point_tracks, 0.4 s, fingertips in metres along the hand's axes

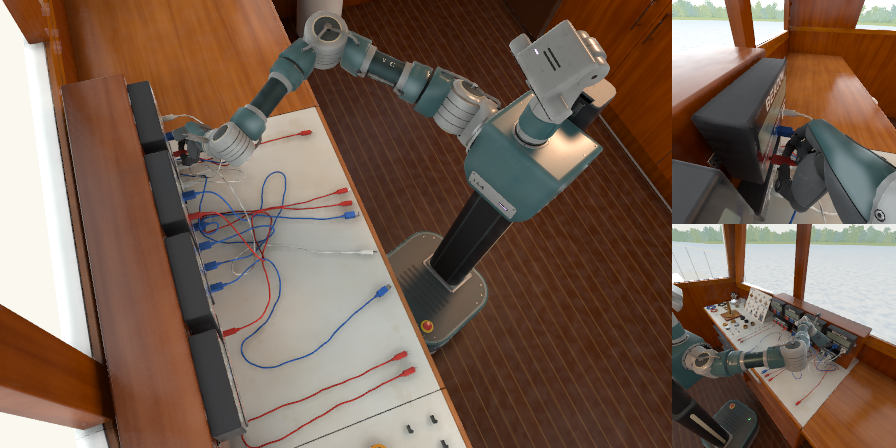R -371 -164 1167, -61 48 63, -24 -87 42, 1, tips 16 35 106, 18 58 108, 6 45 63, -10 42 57, -22 42 52. Base. Camera 1985, 8 -46 -89
0: (202.3, 124.1, 1.091)
1: (180.6, 158.0, 1.162)
2: (179.6, 150.8, 1.171)
3 thumb: (0.016, 0.035, 0.106)
4 index: (0.018, 0.058, 0.108)
5 middle: (0.006, 0.045, 0.063)
6 ring: (-0.010, 0.042, 0.057)
7 little: (-0.022, 0.042, 0.052)
base: (0.000, 0.000, 0.000)

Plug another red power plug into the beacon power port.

0: (198.2, 127.3, 1.087)
1: (175.3, 160.0, 1.157)
2: (174.8, 153.1, 1.166)
3 thumb: (0.022, 0.065, 0.082)
4 index: (0.026, 0.028, 0.082)
5 middle: (0.006, 0.044, 0.063)
6 ring: (-0.010, 0.043, 0.056)
7 little: (-0.021, 0.042, 0.051)
